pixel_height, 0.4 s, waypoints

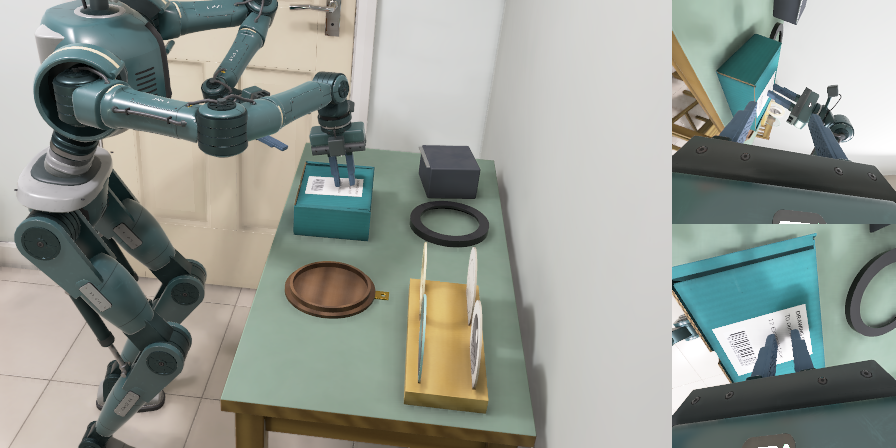R 61 773 1485, 20 98 0, 98 -20 -8, 20. L -75 726 1619, 81 15 -56, 17 -98 -1, 72. Base. Camera 858, 3 51 86, 100 -5 0

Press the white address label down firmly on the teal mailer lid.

R328176089 L284129133500500500537 B500500500
